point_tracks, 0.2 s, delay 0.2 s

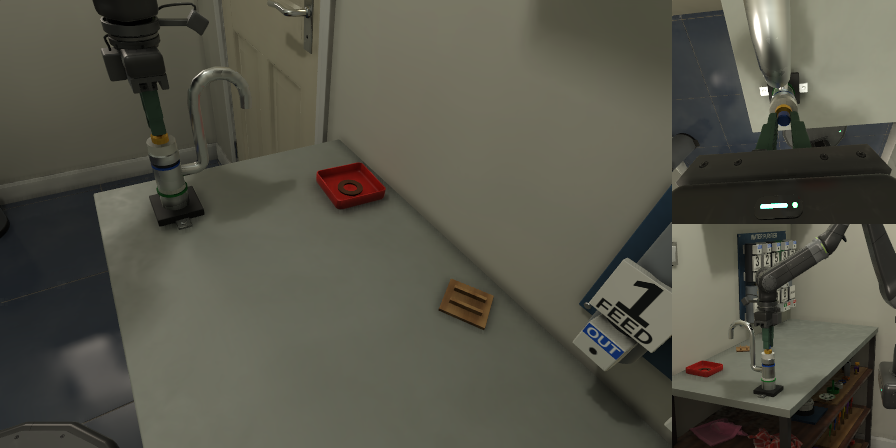R -284 -158 618, -7 75 66, 50 60 -63, 17. Base. Camera 481, 7 -75 -66
0: (135.0, 42.0, 0.539)
1: (152.5, 117.3, 0.629)
2: (157.4, 127.5, 0.606)
base: (0.000, 0.000, 0.000)

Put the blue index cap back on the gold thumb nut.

0: (136.3, 49.5, 0.545)
1: (154.2, 124.3, 0.632)
2: (157.8, 131.9, 0.615)
